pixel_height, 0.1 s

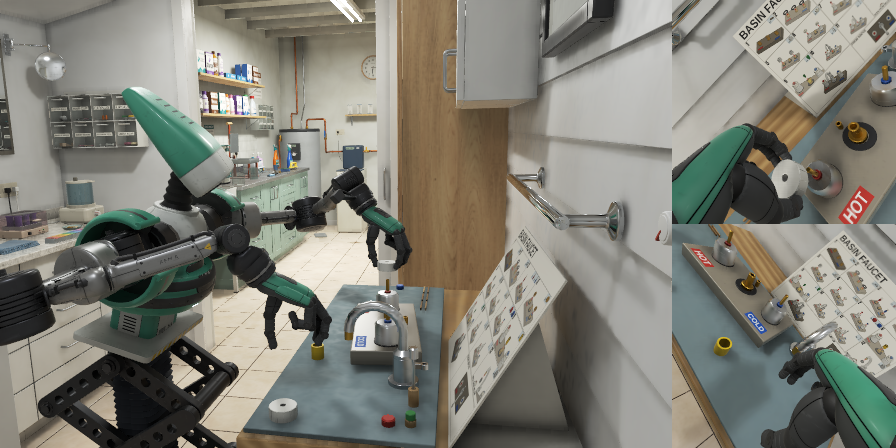R -82 371 940, 1 100 0, 97 -1 24, 65, tips 15 7 124, 24 87 126, 7 87 126, -10 41 66, -21 39 59. L 116 320 1286, 1 100 0, -90 1 43, 39, tips 15 -18 124, 24 -72 125, 6 -73 125, -10 -42 56, -22 -42 52. Base. Camera 470, 0 17 99, 100 2 0

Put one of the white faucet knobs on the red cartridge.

R287359082500500500499t500500500i500501500m500500500r500500500l500500500 L388267144500500500485t501487498i499506499m500507498r500499499l500500499 B500500500
